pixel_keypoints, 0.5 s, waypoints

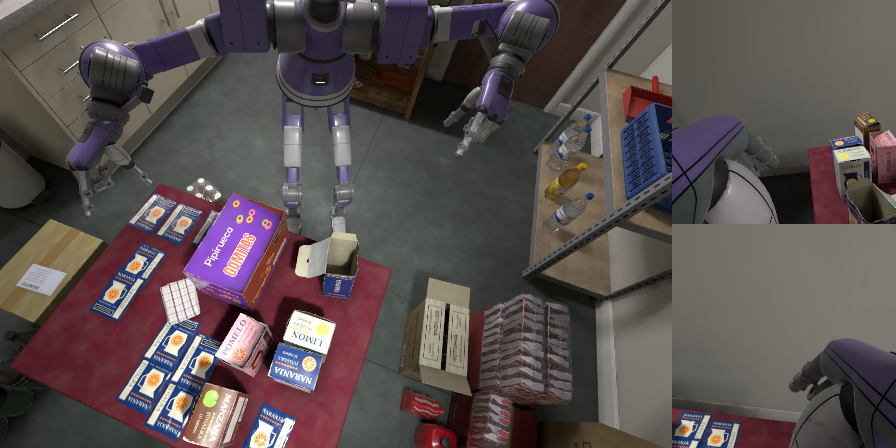R -411 -52 628, 17 81 56, -56 54 -63, 72, tips 15 -12 123, 16 106 124, 6 44 74, -10 40 66. L 244 -181 683, -50 58 64, 4 -72 69, 72, tips 15 12 123, 15 -105 124, 7 -44 74, -10 -40 66. Base. Camera 877, 7 -50 -87

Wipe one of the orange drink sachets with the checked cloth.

R248367500305442497262475503t500500500i500500500m500499501r500500500 L664295500612352497621386504t500500500i500500501m500500500r500500500 B498471515
